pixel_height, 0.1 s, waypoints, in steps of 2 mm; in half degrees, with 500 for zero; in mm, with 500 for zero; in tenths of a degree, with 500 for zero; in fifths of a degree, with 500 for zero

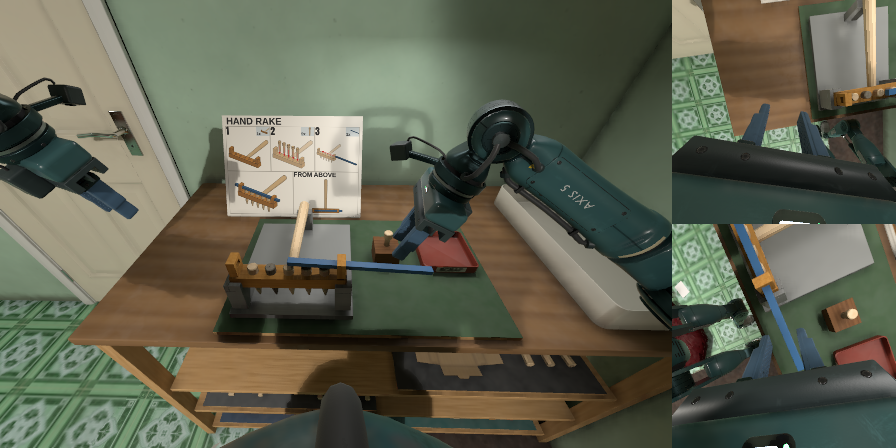R 111 292 310, -37 93 7, 21 1 98, 36. L -348 227 326, 13 94 31, 92 0 -39, 40. Base. Head 1 39. Camera 1301, 0 63 78, 100 0 0

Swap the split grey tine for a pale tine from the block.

R342244503500517498500 L116205537500501499500 B500500500 E497500
